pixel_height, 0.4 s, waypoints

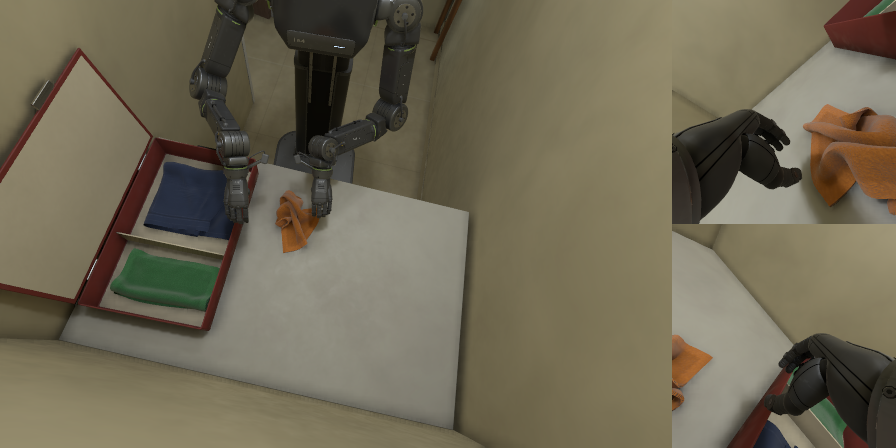R -172 927 376, 0 98 -20, 6 -20 -98, 40, tips 13 13 104, 17 66 106, 3 66 105, -11 66 103, -23 67 92. L 36 1006 432, 0 98 -18, 0 18 98, 33, tips 12 -17 105, 18 -62 105, 3 -63 105, -11 -63 102, -23 -65 91. Base. Camera 1097, 9 93 35, 99 -10 0

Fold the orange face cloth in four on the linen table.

R240201172503501500501t500500501r500500500l500500500 L312206060511501500501t500500500i500500501m500500500r500500500l500500500
